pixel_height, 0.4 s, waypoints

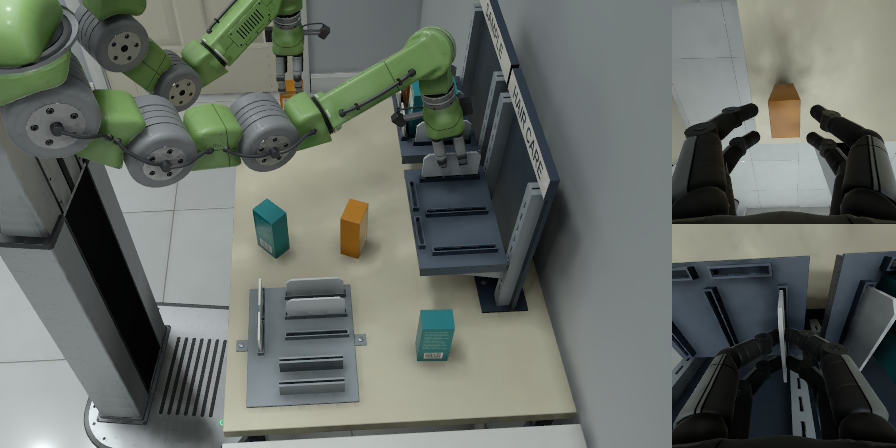R 214 954 940, 26 97 0, -3 1 100, 0, tips 18 -7 146, 18 6 146, -18 7 145, -18 -6 146. L -109 1023 1264, 0 100 0, 0 0 -100, 57, tips 18 37 147, 18 -37 146, -18 -37 146, -18 36 147. Base. Camera 1158, -1 78 63, 100 1 0

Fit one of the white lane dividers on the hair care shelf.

R450160195500500500500t500531479i500456463m500459468r500543465 L290077135500500500501t500500500i500501501m500500500r500500500 B500500500
